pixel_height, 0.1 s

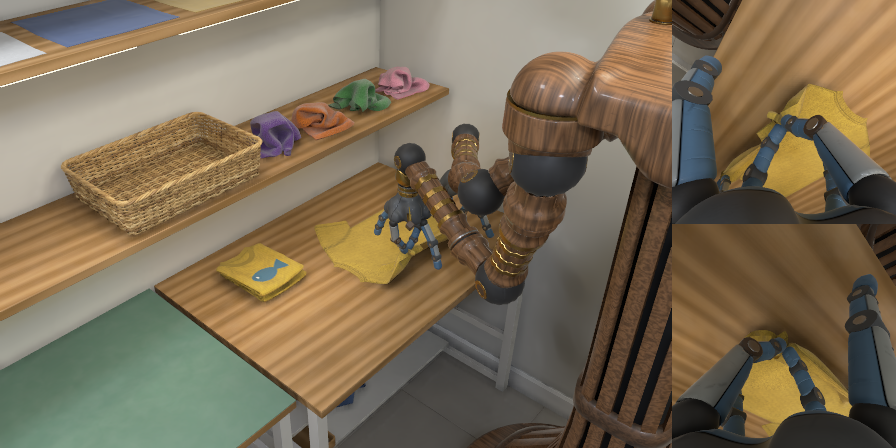R 356 1130 1722, 0 100 0, -74 0 -67, 0, tips 0 -9 179, 123 0 175, 0 10 179, -126 0 173. L 171 1080 1505, 0 100 -1, -74 0 -67, 0, tips 0 7 179, 115 0 177, -1 -10 178, -116 0 177. Base. Camera 1196, -2 55 83, 100 3 0

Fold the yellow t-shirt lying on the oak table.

R455215072500500500500t500533475i506500496m500454461r497500498 L400239128500500500500t500469476i501500500m502542464r500500499 B500500500
